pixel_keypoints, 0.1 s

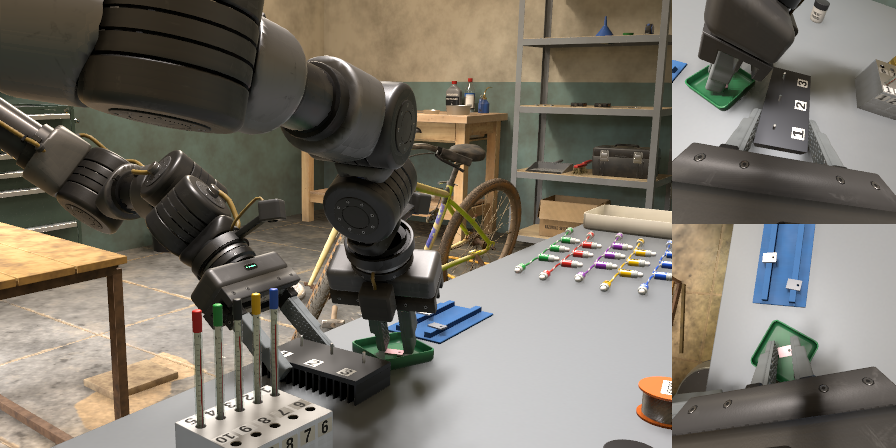R 67 129 825, 16 76 63, 95 6 -32, 19. L -37 137 773, 63 70 -34, -59 15 -79, 62. Camera 303, 0 -98 -19

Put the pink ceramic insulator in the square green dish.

R545553500536666503582674497 L398571500443709506484679495
